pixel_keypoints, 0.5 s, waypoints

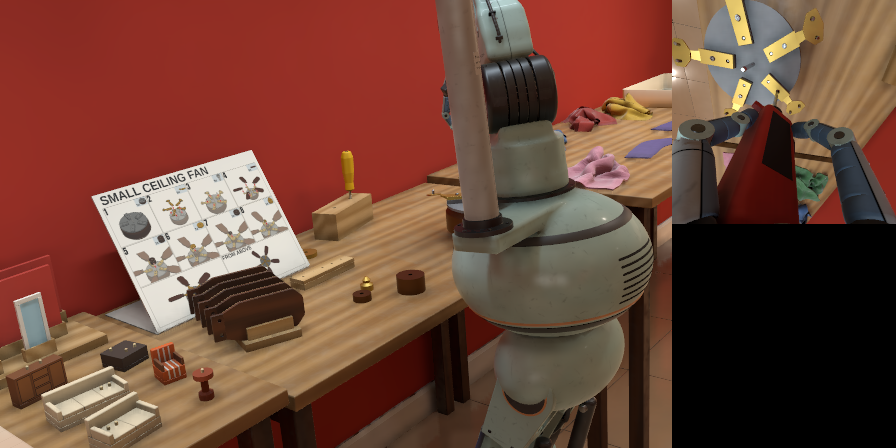R 316 -230 1938, 16 93 33, -47 -23 85, 30, tips 0 -40 145, 10 11 144, -9 10 142. Base. Camera 617, -11 -95 -29

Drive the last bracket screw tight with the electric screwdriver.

R624286501634361504625358498t500544477i480469474m510472485 B500500500
